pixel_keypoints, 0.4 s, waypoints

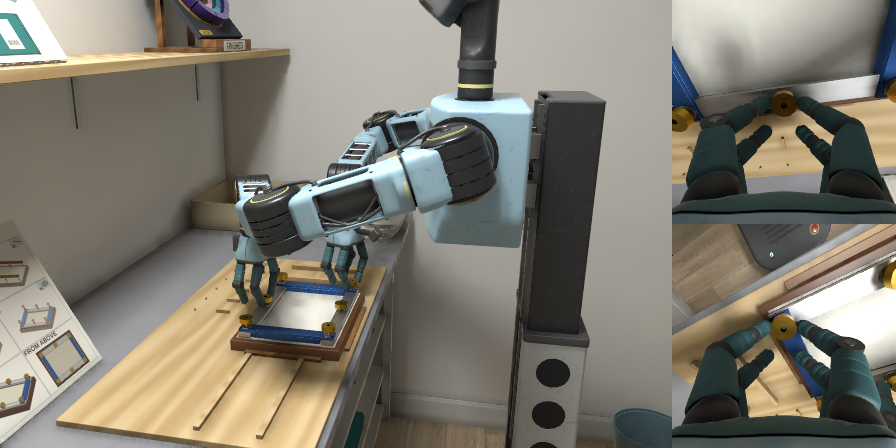R 20 117 1387, 0 96 28, -60 23 -76, 24, tips 19 -20 131, 19 20 132, -19 19 131, -19 -20 131. L -163 146 1309, 0 96 29, -35 27 -90, 27, tips 19 21 131, 19 -22 131, -19 -22 131, -19 22 131. Base. Camera 1403, 0 -96 -29

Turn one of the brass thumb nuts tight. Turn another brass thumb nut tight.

R512499504517575495506577513t500517493i500475488m500478491r500522491 L419522501419607508424600493t500487496i500520492m500518493r500480492 B500500500
